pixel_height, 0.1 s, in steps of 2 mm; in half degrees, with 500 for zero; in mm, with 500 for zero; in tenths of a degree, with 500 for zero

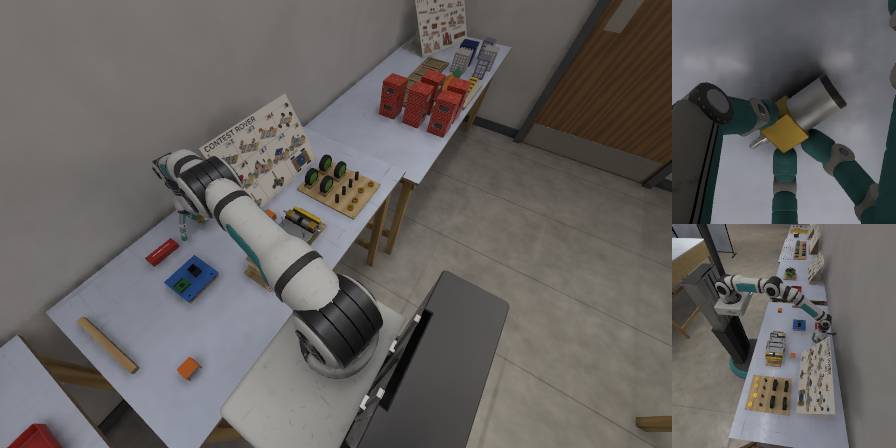R -507 855 647, 0 100 0, 100 0 1, 25, tips 0 -19 144, 94 -30 143, 12 17 145, -12 18 145, -93 -30 143. Base. Camera 1735, 0 81 59, 100 0 0

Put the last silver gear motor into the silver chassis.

R197213450500500500485t500512493i495502503m497491496r504489495l503501502 B500500500
